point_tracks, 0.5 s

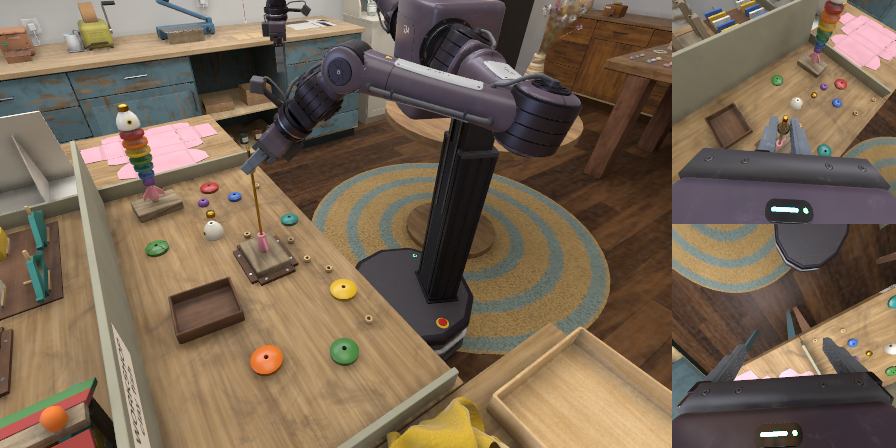R -174 -504 1162, -1 79 62, 12 61 -78, 110. L -171 -120 747, -69 46 56, 23 -60 77, 17. Camera 626, 0 -79 -61
0: (275.8, 18.4, 1.088)
1: (279.1, 56.2, 1.212)
2: (279.4, 67.7, 1.111)
10: (286.4, 127.3, 0.680)
11: (253.3, 159.1, 0.762)
12: (245.8, 167.8, 0.733)

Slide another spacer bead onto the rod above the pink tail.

0: (275.9, 18.5, 1.088)
1: (279.2, 56.2, 1.212)
2: (279.5, 67.8, 1.111)
10: (291.3, 182.9, 0.753)
11: (260.1, 206.9, 0.833)
12: (254.4, 215.3, 0.808)
